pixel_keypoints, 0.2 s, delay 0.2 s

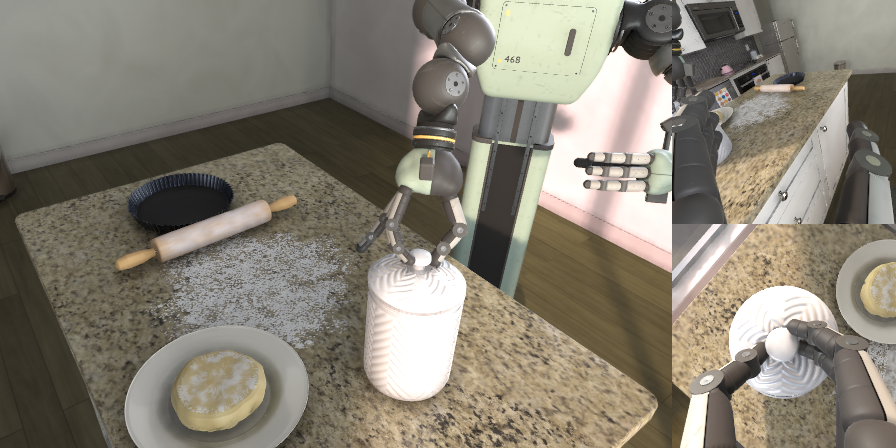R 117 42 771, -12 99 7, -98 -12 13, 24, tips 0 -23 144, 23 12 146, 0 19 146, -23 84 143. L 453 -103 979, -96 -11 26, 28 -20 94, 126, tips 0 76 145, 23 -74 147, 0 -74 147, -23 -74 147. Camera 686, 2 -83 -55

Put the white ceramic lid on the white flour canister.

R592423505593551507572547505t500514496i500489496m500487496r500504497 L824423500
